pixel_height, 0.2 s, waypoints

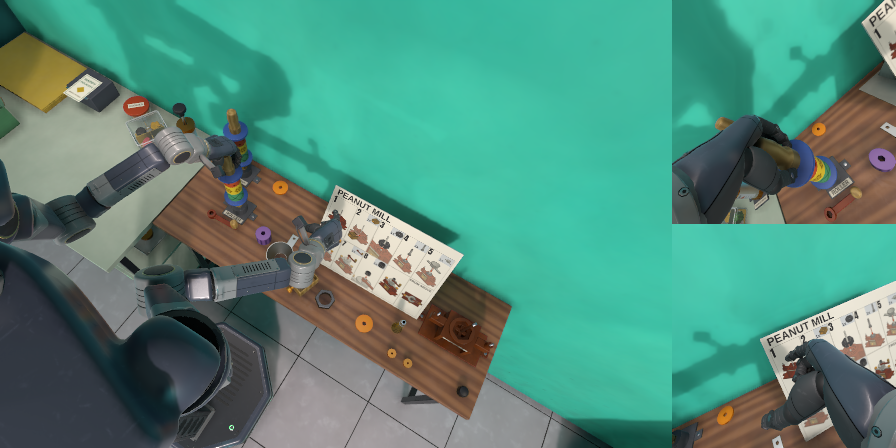R 41 1003 491, -28 65 71, 93 1 36, 62, tips 15 -5 124, 15 99 126, 6 44 74, -10 40 66, -21 39 60. L -225 979 631, -1 100 1, -62 0 -78, 26, tips 15 -26 124, 24 -67 125, 5 -66 125, -10 -40 60, -21 -40 54. Base. Camera 1245, 8 90 43, 100 -9 0

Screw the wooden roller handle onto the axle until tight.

R318217242500500500501t500500500i500500500m500500500r500500500l500500500 L227166266499554500485t502473491i498516495m500513495r500500498l500500499 B500500500
